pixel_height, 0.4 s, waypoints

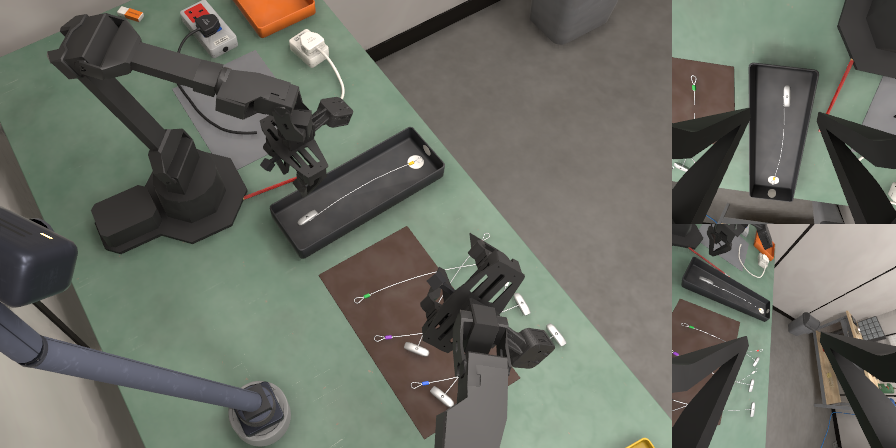R 125 856 415, 0 46 89, 57 -73 38, 66. L -120 1059 676, -1 100 -7, -58 4 81, 61. Camera 1217, -4 87 48, 100 5 0

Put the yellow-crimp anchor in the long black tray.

R459257361500500500499 L296179157500500500505
